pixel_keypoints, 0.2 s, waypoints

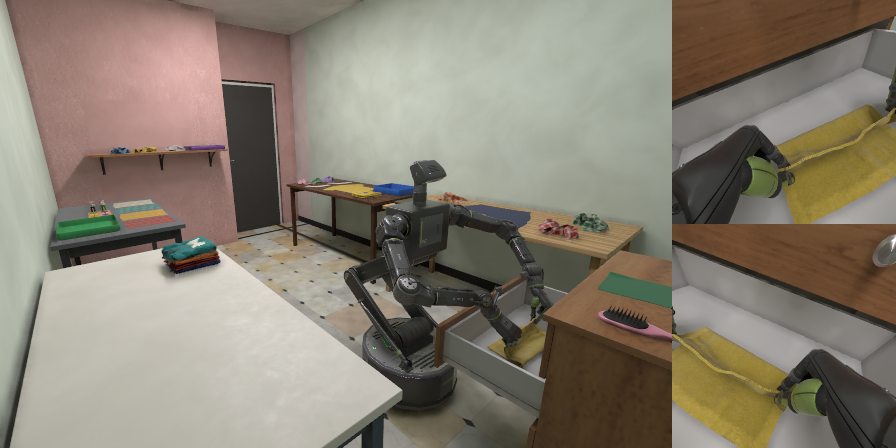R 686 466 1292, 23 80 55, 67 28 -69, 0, tips 15 43 125, 16 56 127, 7 45 62, -11 43 56, -22 42 51. L 873 421 1432, -35 93 13, -53 -31 78, 0, tips 14 -39 125, 16 -53 126, 6 -45 63, -10 -43 56, -22 -42 51. Base. Camera 1370, -2 -96 -27

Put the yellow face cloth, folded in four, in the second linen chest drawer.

R671646506667672507672677507t506542477i509456474m500500500r500500500l501499501 L707606505692641506697644506t506458477i509541474m500501501r500500500l501501500 B500500500
